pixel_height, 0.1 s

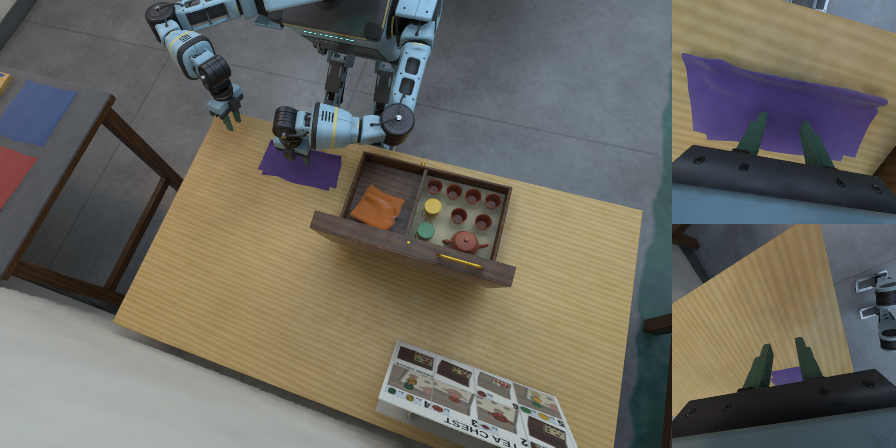R -469 1132 801, -6 98 -17, 48 18 86, 32. L -256 1190 682, -1 100 0, 94 1 -34, 46. Base. Camera 1222, -11 93 35, 99 11 0

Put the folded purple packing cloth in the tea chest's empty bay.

L298161023 B500500500
